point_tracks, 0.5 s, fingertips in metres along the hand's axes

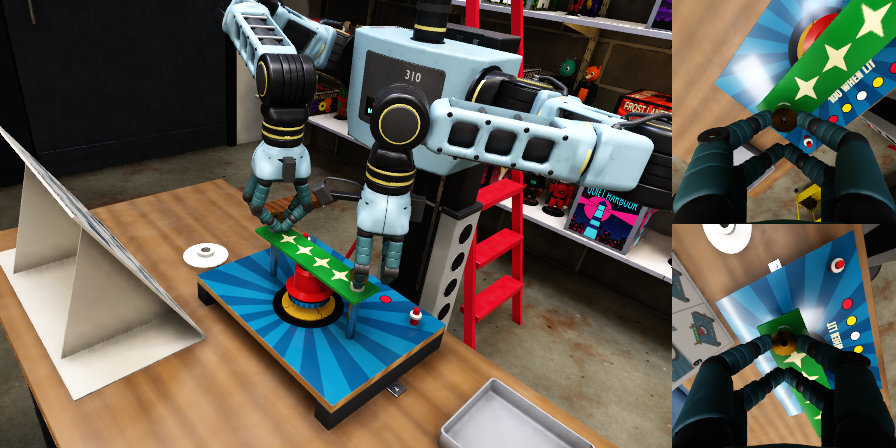R -91 -5 736, -11 86 49, 94 -8 34, 19, tips 19 -17 130, 19 18 131, -19 6 126, -19 -6 126. L 50 68 637, -10 87 49, 8 -48 87, 19, tips 18 18 130, 19 -17 130, -19 -5 126, -19 6 126. Base. Camera 534, 10 -87 -49
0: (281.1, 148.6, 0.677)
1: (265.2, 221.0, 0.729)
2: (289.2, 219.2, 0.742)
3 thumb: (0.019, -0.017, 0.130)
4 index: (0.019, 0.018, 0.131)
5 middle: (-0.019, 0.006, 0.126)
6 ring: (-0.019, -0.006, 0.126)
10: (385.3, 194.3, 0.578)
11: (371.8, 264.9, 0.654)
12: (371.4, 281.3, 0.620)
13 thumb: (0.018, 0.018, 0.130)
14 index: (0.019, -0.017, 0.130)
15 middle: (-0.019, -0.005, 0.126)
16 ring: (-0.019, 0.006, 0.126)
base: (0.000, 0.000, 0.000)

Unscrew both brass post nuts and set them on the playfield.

0: (290.3, 144.6, 0.693)
1: (285.6, 218.5, 0.742)
2: (286.6, 211.2, 0.763)
3 thumb: (0.019, 0.000, 0.124)
4 index: (0.019, -0.008, 0.119)
5 middle: (-0.019, -0.006, 0.119)
6 ring: (-0.019, 0.007, 0.120)
10: (375.0, 186.0, 0.593)
11: (354.9, 260.9, 0.656)
12: (370.8, 265.9, 0.649)
13 thumb: (0.019, 0.001, 0.123)
14 index: (0.019, 0.008, 0.118)
15 middle: (-0.019, 0.006, 0.120)
16 ring: (-0.019, -0.006, 0.121)
